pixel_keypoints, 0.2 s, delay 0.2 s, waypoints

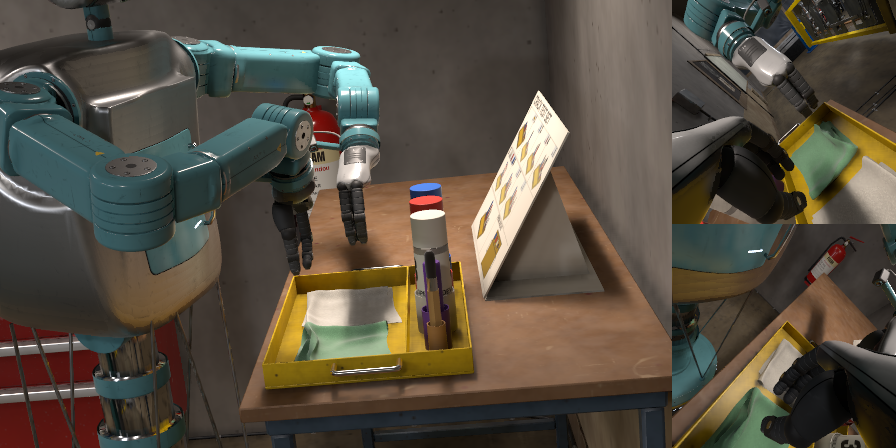R -57 57 1511, 11 99 11, 9 -12 99, 27, tips 15 26 124, 21 67 125, 4 68 125. L 33 15 1617, 11 99 11, 9 -12 99, 26, tips 15 -26 124, 21 -68 125, 4 -67 125. Base. Camera 595, -12 -96 -27

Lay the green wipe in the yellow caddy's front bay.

R432419448438550446443545444t500500500i500501500m500501500 L507353544515461541513464542t500500500i500500500m500500500 B500501500
